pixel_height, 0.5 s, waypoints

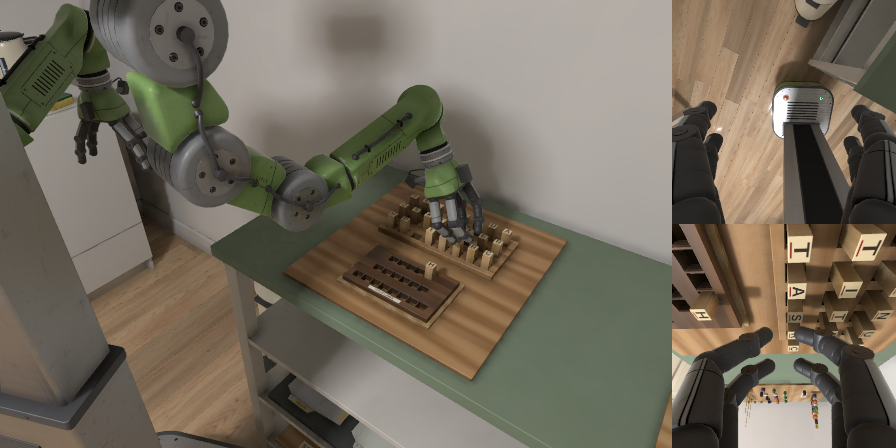R 243 574 766, 37 87 -31, 63 1 78, 20, tips 18 -18 147, 18 18 147, -18 18 146, -18 -18 146. L -460 472 903, 0 100 0, 97 0 -24, 126, tips 18 74 147, 18 -74 147, -18 -74 147, -18 74 147. Base. Camera 665, -1 58 81, 100 2 0

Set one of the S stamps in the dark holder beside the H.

R465239065501499499501t500500500i500500500m500500500r500500500 L116157192500500500500 B500500500
